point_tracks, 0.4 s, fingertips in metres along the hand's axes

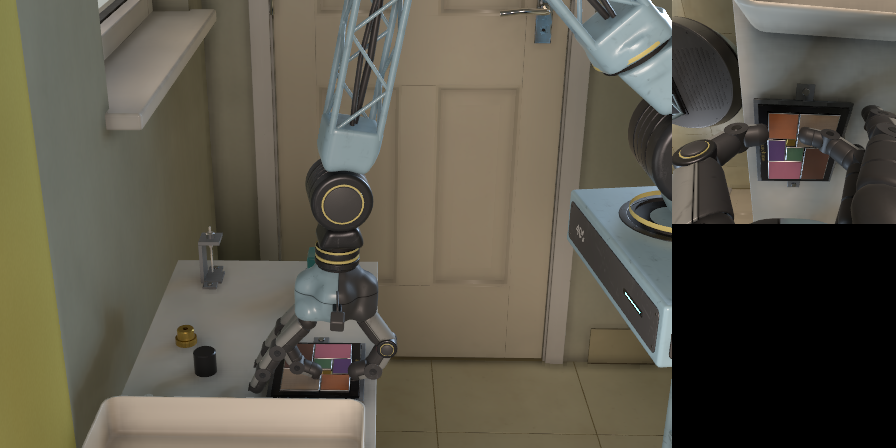R -2 213 1427, -2 91 40, -100 -3 3, 35, tips 0 -31 158, 30 107 170, 0 28 160, -30 106 171. Camera 796, -1 -91 -40
0: (335.3, 298.8, 1.379)
1: (353.2, 375.1, 1.426)
2: (314.0, 373.6, 1.428)
3 thumb: (0.000, -0.031, 0.158)
4 index: (0.030, 0.107, 0.170)
5 middle: (0.000, 0.028, 0.160)
6 ring: (-0.030, 0.106, 0.171)

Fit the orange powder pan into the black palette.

0: (335.6, 251.4, 1.350)
1: (362.8, 331.2, 1.397)
2: (304.9, 329.0, 1.400)
3 thumb: (0.000, -0.043, 0.167)
4 index: (0.030, 0.123, 0.158)
5 middle: (0.000, 0.040, 0.168)
6 ring: (-0.030, 0.124, 0.158)
